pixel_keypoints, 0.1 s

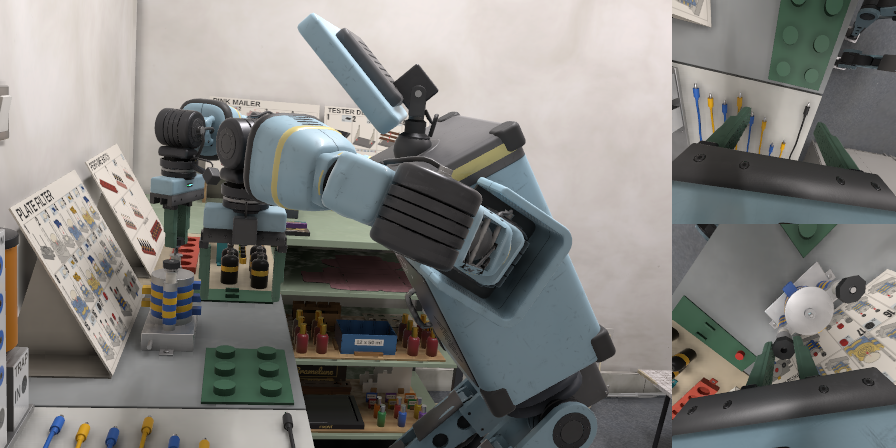R -300 29 1283, -8 98 20, -34 16 -92, 27. L -135 95 966, -9 98 20, 99 6 15, 88. Base. Camera 484, 9 -98 -20

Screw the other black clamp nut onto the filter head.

R343435502346527498335532506 L409474500 B500500500
